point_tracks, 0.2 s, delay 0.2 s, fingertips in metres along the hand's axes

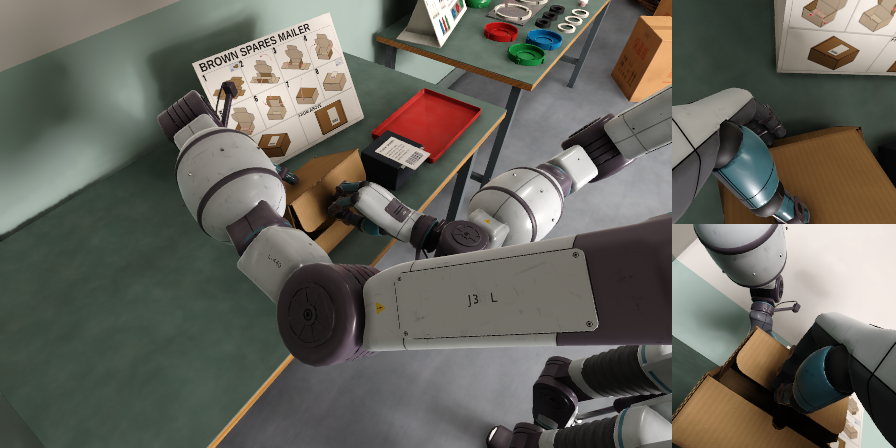R 5 -26 883, -63 1 78, -50 -77 -40, 0, tips 20 51 153, 30 64 155, 6 63 154. L -129 -86 963, 80 40 45, 54 -16 -83, 96, tips 21 1 154, 30 -117 155, 5 -114 155. Base. Camera 1540, 0 -68 -74
0: (380.2, 207.9, 0.790)
1: (340.1, 214.0, 0.887)
2: (335.1, 206.2, 0.879)
3 thumb: (0.020, 0.051, 0.153)
4 index: (0.030, 0.064, 0.155)
5 middle: (0.006, 0.063, 0.154)
10: (225.5, 157.7, 0.910)
11: (287.8, 176.9, 0.915)
12: (264.7, 189.5, 1.011)
13 thumb: (0.021, 0.001, 0.154)
14 index: (0.030, -0.117, 0.155)
15 middle: (0.005, -0.114, 0.155)
base: (0.000, 0.000, 0.000)

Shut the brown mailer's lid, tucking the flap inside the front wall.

0: (371.6, 202.1, 0.798)
1: (339.1, 217.8, 0.901)
2: (332.4, 209.6, 0.895)
3 thumb: (0.021, 0.045, 0.154)
4 index: (0.030, 0.071, 0.155)
5 middle: (0.006, 0.071, 0.155)
10: (228.6, 159.3, 0.907)
11: (290.4, 180.7, 0.919)
12: (265.5, 190.3, 1.013)
15 middle: (0.006, -0.114, 0.155)
